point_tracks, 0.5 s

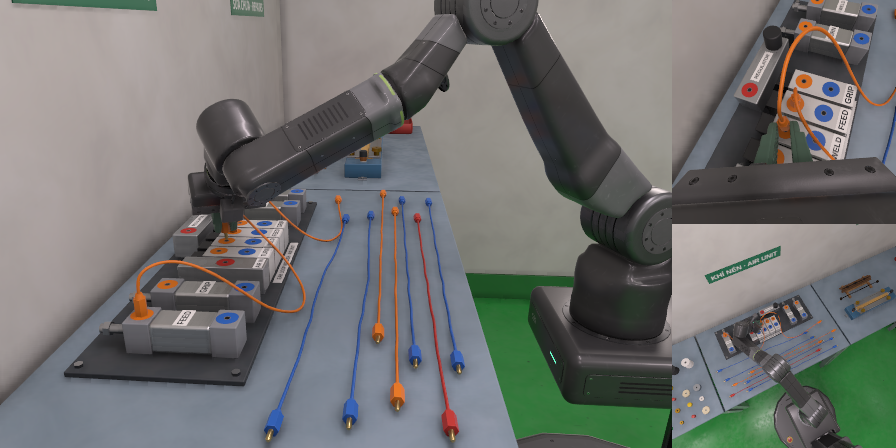R -182 -1 897, -21 51 84, 94 -13 31, 14. Base. Camera 1194, -1 -94 -34
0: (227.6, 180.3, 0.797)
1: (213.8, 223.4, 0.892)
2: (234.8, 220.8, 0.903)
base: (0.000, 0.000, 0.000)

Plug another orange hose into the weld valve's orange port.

0: (228.0, 186.4, 0.800)
1: (218.6, 228.1, 0.897)
2: (231.0, 226.5, 0.904)
